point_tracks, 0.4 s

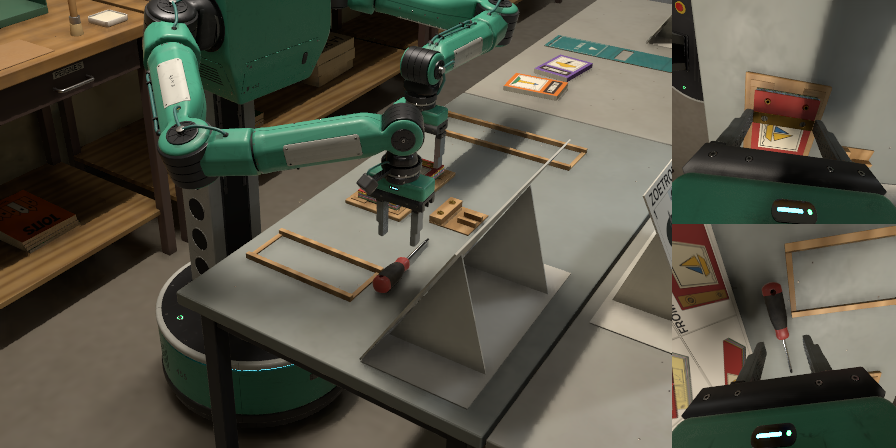R 113 17 1502, 1 84 55, -84 -29 45, 54. L 180 -149 1824, 1 85 53, 81 30 -50, 88. Base. Camera 897, 0 -85 -53
0: (400.1, 174.3, 1.437)
1: (416.1, 238.2, 1.486)
2: (380.1, 226.3, 1.519)
10: (419.5, 104.3, 1.760)
11: (438.6, 161.5, 1.797)
12: (396.2, 148.7, 1.851)
base: (0.000, 0.000, 0.000)

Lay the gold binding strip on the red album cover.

0: (400.1, 174.4, 1.437)
1: (416.2, 238.3, 1.486)
2: (380.2, 226.4, 1.519)
10: (423.8, 102.9, 1.773)
11: (441.9, 159.4, 1.811)
12: (401.3, 147.3, 1.862)
